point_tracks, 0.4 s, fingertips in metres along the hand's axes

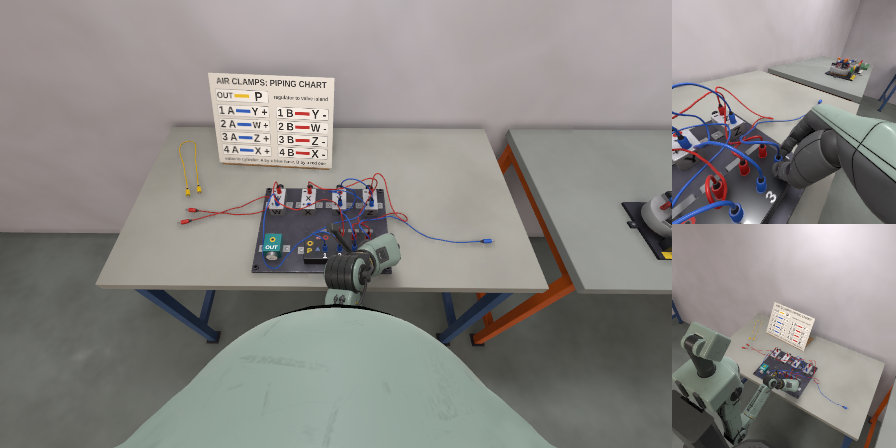R 97 66 845, -14 9 99, 94 -29 16, 0, tips 21 43 148, 23 69 151, 8 54 76, -14 52 67. Base. Head 0 56. Camera 811, 0 -56 -83
0: (382.0, 245.5, 0.727)
1: (366.2, 247.4, 0.844)
2: (372.7, 245.3, 0.847)
3 thumb: (0.021, 0.043, 0.148)
4 index: (0.023, 0.069, 0.151)
5 middle: (0.008, 0.054, 0.076)
6 ring: (-0.014, 0.052, 0.067)
base: (0.000, 0.000, 0.000)
head: (0.001, 0.977)

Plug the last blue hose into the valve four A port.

0: (381.7, 246.3, 0.732)
1: (365.9, 248.5, 0.849)
2: (372.5, 246.3, 0.852)
3 thumb: (0.022, 0.063, 0.141)
4 index: (0.025, 0.049, 0.143)
6 ring: (-0.014, 0.052, 0.068)
